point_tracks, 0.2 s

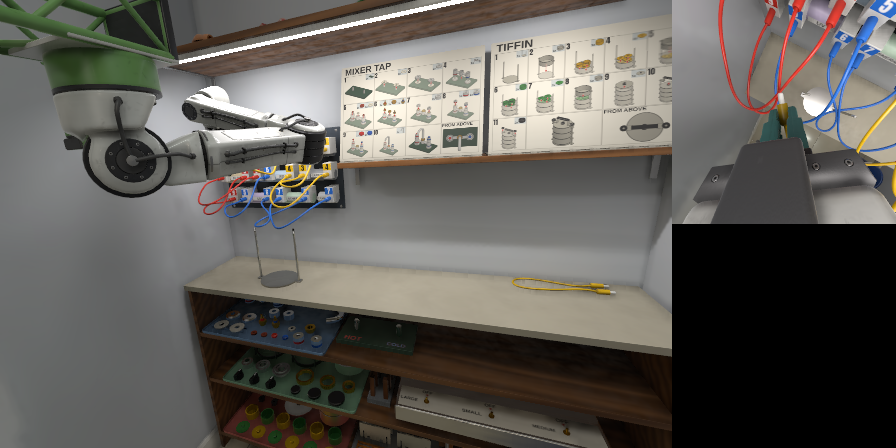R -368 -174 1014, -5 80 60, 96 -13 25, 14. Base. Camera 476, -7 -96 -26
0: (217.9, 135.7, 0.942)
1: (219.0, 171.1, 1.010)
2: (229.6, 170.2, 1.019)
base: (0.000, 0.000, 0.000)

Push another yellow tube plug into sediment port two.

0: (220.9, 128.4, 0.974)
1: (223.4, 161.3, 1.053)
2: (229.3, 161.7, 1.054)
